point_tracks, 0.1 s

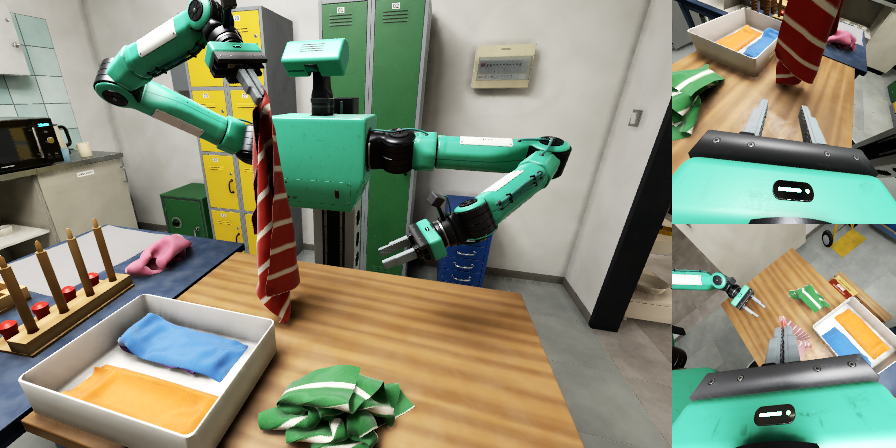R -155 -256 638, 52 84 -15, -71 33 -63, 3. L 115 75 722, -90 41 15, -2 -39 92, 46. Base. Camera 516, 0 -93 -38
0: (230.0, 50.3, 0.655)
1: (262.9, 95.4, 0.645)
2: (253.2, 96.3, 0.631)
10: (435.5, 234.7, 0.704)
11: (383.2, 249.1, 0.753)
12: (388.0, 263.3, 0.692)
base: (0.000, 0.000, 0.000)

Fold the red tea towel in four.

0: (228.0, 38.9, 0.654)
1: (262.7, 81.3, 0.641)
2: (252.0, 81.4, 0.623)
10: (435.9, 240.2, 0.705)
11: (382.7, 251.2, 0.754)
12: (386.8, 265.2, 0.692)
